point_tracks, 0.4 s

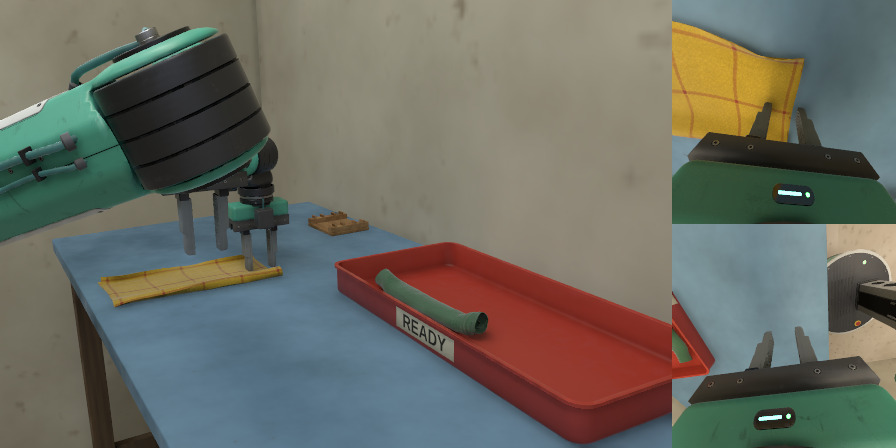R -172 25 876, 2 97 25, -89 13 -44, 32. L -146 74 1286, 3 97 25, 89 -14 44, 36. Base. Camera 397, -3 -97 -25
0: (197.8, 151.2, 0.846)
1: (223.7, 238.7, 0.887)
2: (185.1, 244.5, 0.864)
10: (255.8, 200.8, 1.256)
11: (273.0, 258.8, 1.299)
12: (245.9, 263.6, 1.274)
base: (0.000, 0.000, 0.000)

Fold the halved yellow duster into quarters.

0: (198.3, 151.5, 0.846)
1: (224.1, 239.0, 0.887)
2: (185.6, 244.8, 0.865)
10: (255.7, 202.7, 1.257)
11: (264.3, 262.2, 1.292)
12: (254.6, 263.9, 1.283)
